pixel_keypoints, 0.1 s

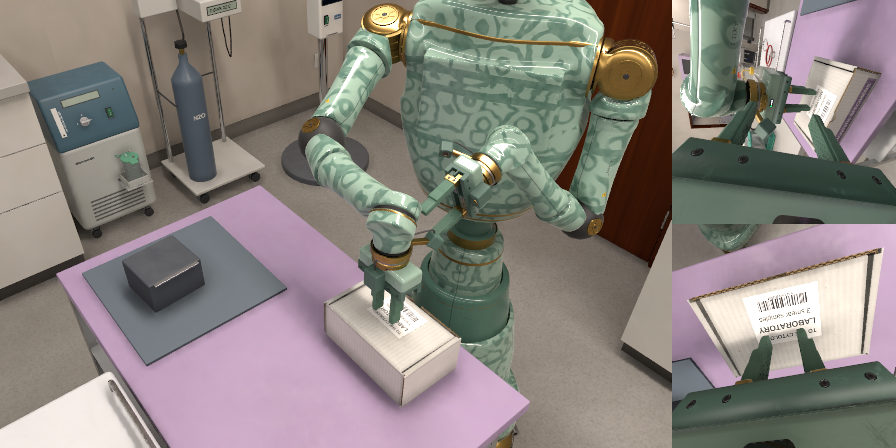R 90 153 1096, -1 79 61, 62 49 -62, 34. L 170 -5 1094, -72 66 -21, 31 58 76, 70. Base. Camera 911, -1 -78 -62

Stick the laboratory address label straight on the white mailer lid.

R559543515545605514565630515 L638430500597515500588472500 B500500500
